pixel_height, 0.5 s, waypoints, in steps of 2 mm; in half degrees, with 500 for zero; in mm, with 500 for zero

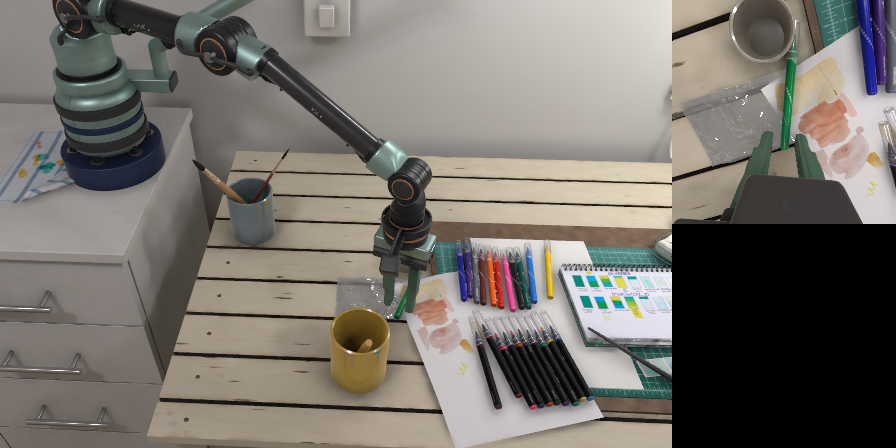R 101 684 603, 2 100 -1, 90 -2 -43, 24. Camera 1462, 0 66 75, 100 0 0

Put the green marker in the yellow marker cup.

R398305382500500500476
